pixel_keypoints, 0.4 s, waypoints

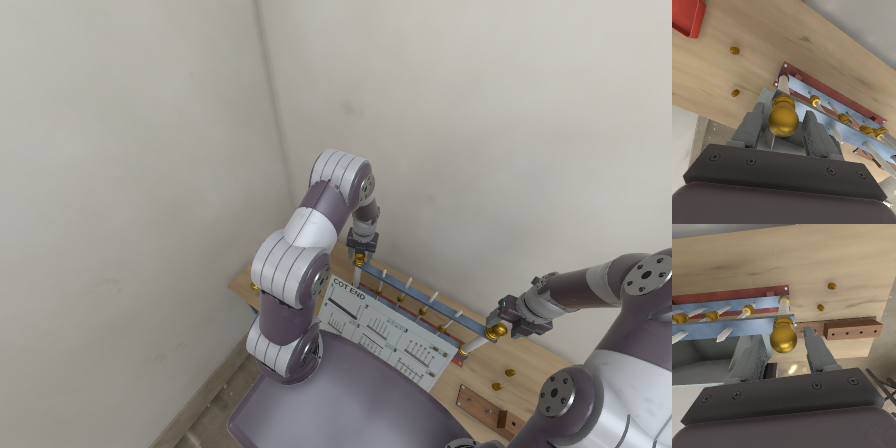R 462 286 647, -1 66 75, 89 35 -30, 54. L 86 113 821, 1 65 76, 96 21 -19, 54. Base. Camera 976, 0 -66 -76

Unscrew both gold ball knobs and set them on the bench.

R686635529646647525674667527 L526516505 B500500500
